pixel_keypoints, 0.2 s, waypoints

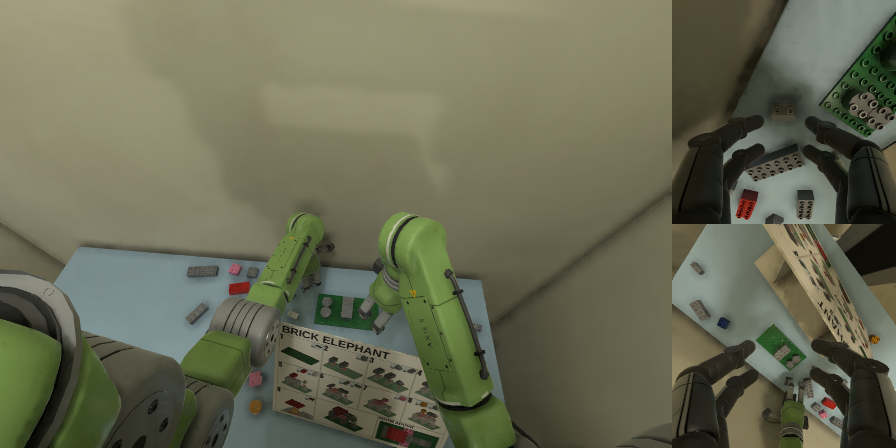R 107 174 632, 0 58 81, -76 53 -38, 60, tips 18 -38 146, 18 37 147, -18 37 147, -18 -38 147. L -96 166 956, -8 61 79, 43 74 -52, 43, tips 18 30 146, 18 -30 147, -18 -30 146, -18 30 147. Base. Camera 929, 0 -58 -81

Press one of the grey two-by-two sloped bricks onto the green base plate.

R560587500564604502536643499t500499500i500500500m500500500r500499500 L468553516472595513464567517t500501500i500500500m500500499r500500500 B500500500
